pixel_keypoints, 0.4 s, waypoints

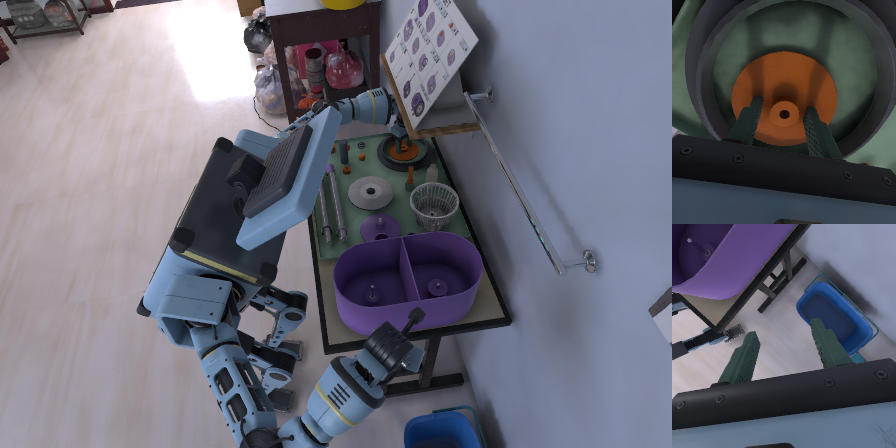R 147 294 1029, 23 32 92, 89 31 -33, 60. L 270 -304 1791, 7 63 77, -76 54 -37, 48. Base. Camera 1959, -7 -63 -77

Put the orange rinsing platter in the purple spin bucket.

R557686500 L568348500564386505568382495 B500500500
